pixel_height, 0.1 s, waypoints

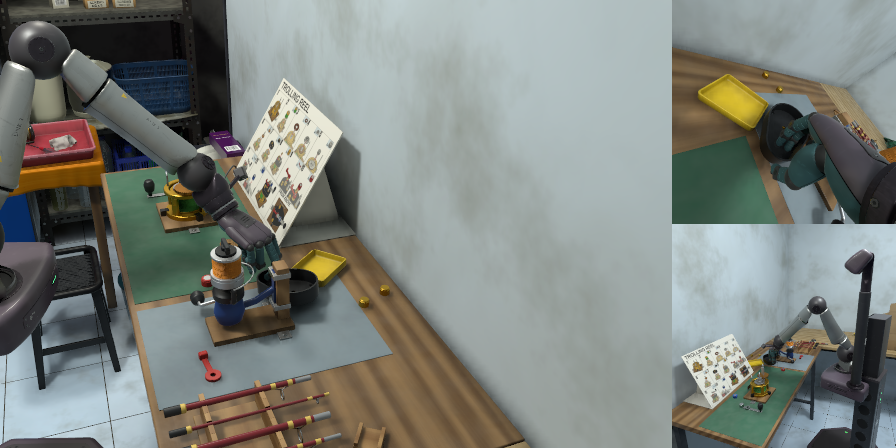R -134 752 1169, 10 99 -5, 87 -11 -47, 28, tips 15 25 124, 24 68 125, 6 68 125, -10 40 66, -21 39 59. Base. Camera 794, 1 48 88, 100 -3 0

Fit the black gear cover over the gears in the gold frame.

R260277022500500500485t499508500i500491500m501491500r500500500l500500500 B500500500
